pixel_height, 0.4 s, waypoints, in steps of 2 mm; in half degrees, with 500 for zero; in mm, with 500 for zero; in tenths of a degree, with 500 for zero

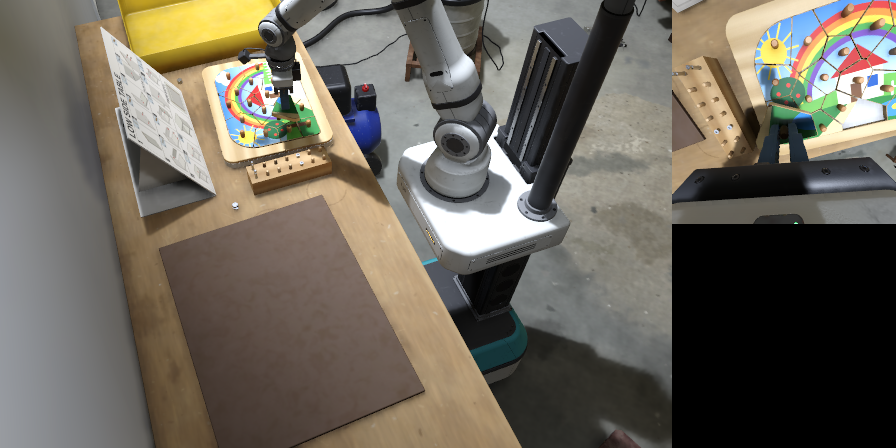R -141 1084 1198, 0 100 -1, -11 1 99, 11. Base. Camera 2078, -1 80 60, 100 1 0

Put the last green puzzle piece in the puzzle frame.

R291067487502502500489 B500500500
